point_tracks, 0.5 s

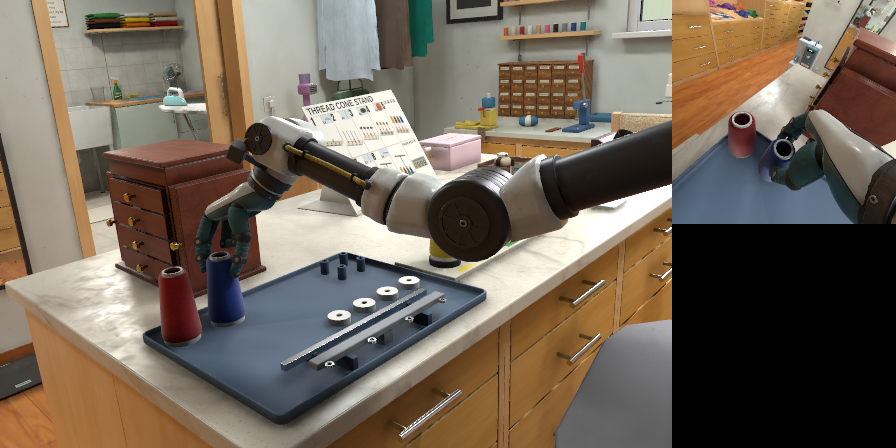R -178 65 933, -12 99 1, -83 -10 54, 39, tips 15 18 124, 24 72 126, 6 72 125, -10 40 63, -21 39 57. Base. Camera 416, -7 -95 -29
0: (229.4, 188.0, 0.932)
1: (234.1, 267.5, 0.917)
2: (206.5, 262.1, 0.949)
3: (0.015, 0.018, 0.124)
4: (0.024, 0.072, 0.126)
5: (0.006, 0.072, 0.125)
6: (-0.010, 0.040, 0.063)
7: (-0.021, 0.039, 0.057)
base: (0.000, 0.000, 0.000)

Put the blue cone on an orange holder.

0: (247.4, 168.8, 0.939)
1: (247.4, 246.8, 0.928)
2: (227.3, 242.9, 0.954)
3: (0.016, 0.029, 0.122)
4: (0.023, 0.067, 0.125)
5: (0.006, 0.067, 0.124)
6: (-0.010, 0.040, 0.058)
7: (-0.021, 0.040, 0.053)
